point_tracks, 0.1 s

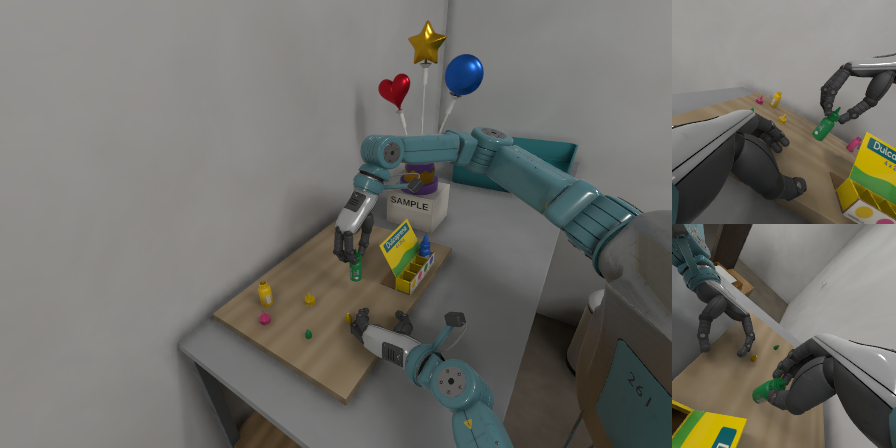R 42 66 715, 6 84 54, -70 42 -57, 16, tips 15 30 124, 24 60 125, 7 61 125. L 93 183 674, 9 -21 97, 99 -2 -10, 52, tips 15 -13 124, 21 -80 125, 4 -80 125. Base. Camera 555, -7 -86 -51
0: (352.8, 204.7, 0.651)
1: (360.1, 249.9, 0.725)
2: (348.9, 257.8, 0.705)
3: (0.015, 0.030, 0.124)
4: (0.024, 0.060, 0.125)
5: (0.007, 0.061, 0.125)
10: (384.0, 348.6, 0.557)
11: (399.3, 314.5, 0.670)
12: (363.2, 314.3, 0.677)
13: (0.015, -0.013, 0.124)
14: (0.021, -0.080, 0.125)
15: (0.004, -0.080, 0.125)
base: (0.000, 0.000, 0.000)

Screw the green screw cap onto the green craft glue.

0: (360.7, 209.5, 0.626)
1: (363.2, 257.4, 0.697)
2: (361.0, 263.5, 0.681)
3: (0.016, 0.043, 0.121)
4: (0.023, 0.054, 0.124)
5: (0.007, 0.055, 0.122)
10: (383.8, 348.7, 0.557)
11: (399.3, 314.5, 0.670)
12: (363.0, 314.3, 0.678)
15: (0.004, -0.081, 0.125)
